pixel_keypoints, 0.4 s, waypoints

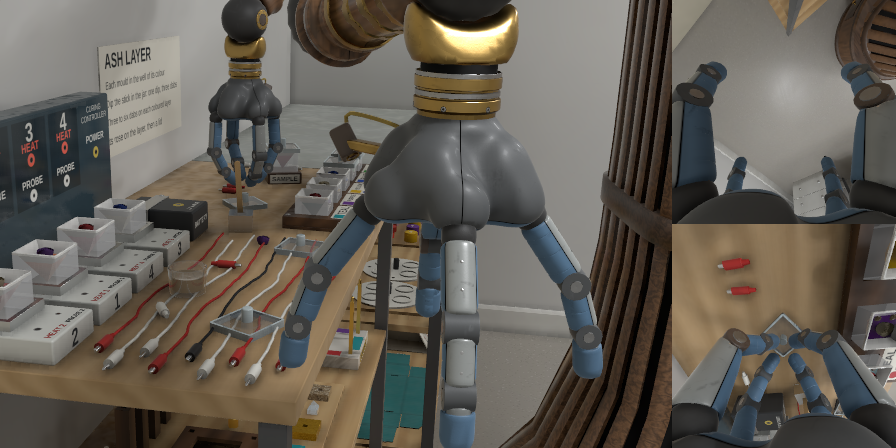R -168 -92 1535, -2 96 28, 50 25 -83, 26, tips 0 -23 179, 23 0 179, 0 23 179, -22 0 179. L 78 96 618, -3 96 27, 3 -27 96, 195, tips 0 110 179, 110 0 179, 0 -110 179, -110 0 179. Camera 399, 3 -96 -27

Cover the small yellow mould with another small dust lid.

R408331500403422501413431498t500499500i501500500m500499500r500500500 L612456501590610501619794501
